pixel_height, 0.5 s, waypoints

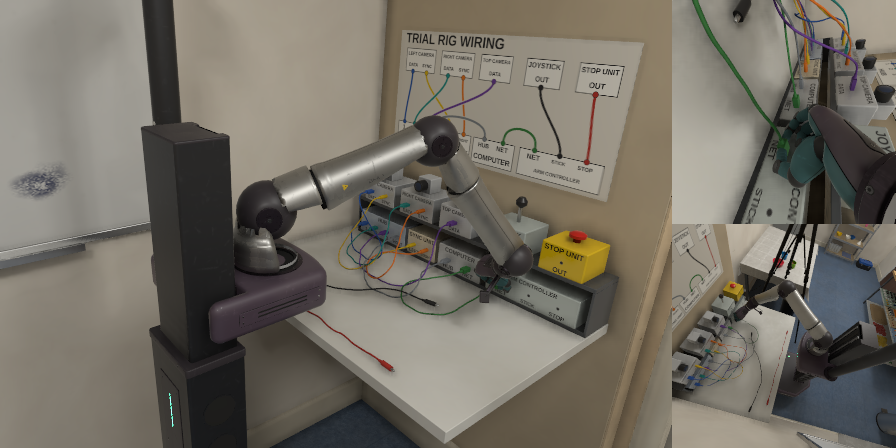R 450 640 1234, 54 73 43, -59 -4 80, 5, tips 18 31 108, 19 58 109, 6 45 63, -10 43 55, -23 42 51. Base. Camera 683, 1 36 93, 100 -4 0

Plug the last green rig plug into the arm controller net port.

R499284043500487500495t501522486i506474479m500500500r500499501l501500500 B500500500
